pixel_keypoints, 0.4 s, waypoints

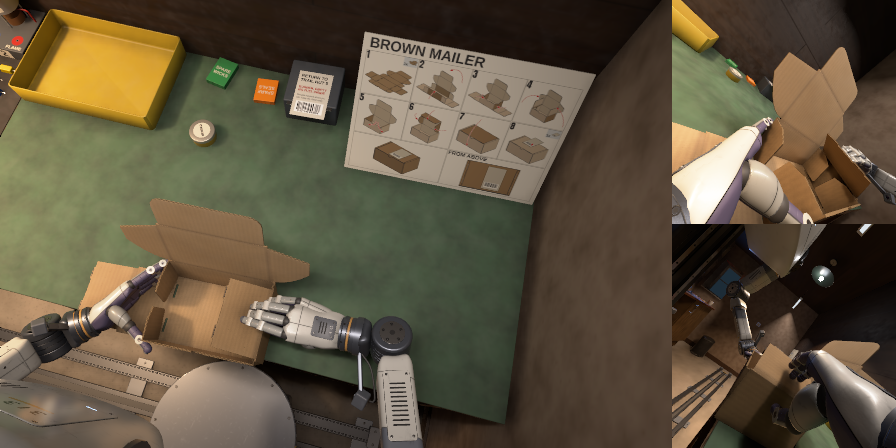R -118 193 895, -71 8 70, -67 -38 -64, 58, tips 15 29 124, 14 110 121, 3 94 125, -12 97 122, -24 80 109. L -327 166 934, 96 26 0, -25 92 -30, 96, tips 26 28 116, 26 -142 99, 5 -146 110, -17 -139 104, -32 -124 84. Base. Camera 1871, 1 -33 -94

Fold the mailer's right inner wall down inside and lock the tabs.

R462655500448661509409644519t500500500i498499500m504506501r500499500l499506500 L271604508320672504341585506t480500498i500503504r500500500l498500500 B500500500
